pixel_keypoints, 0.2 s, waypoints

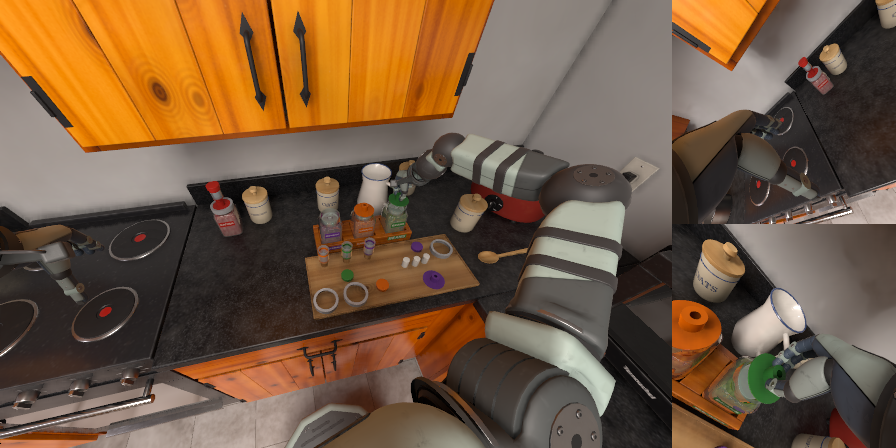R 206 -93 754, 0 68 73, -11 -73 68, 16, tips 13 26 105, 20 53 105, 5 55 106, -8 36 47. L -389 73 366, 0 68 73, 43 66 -62, 81, tips 13 10 103, 18 -89 104, 3 -89 105, -11 -90 102. Base. Camera 669, 0 -68 -73

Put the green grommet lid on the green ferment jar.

R570411510562462515561456502t500510497i499496499m500495498r500500500 L176487502 B500500500
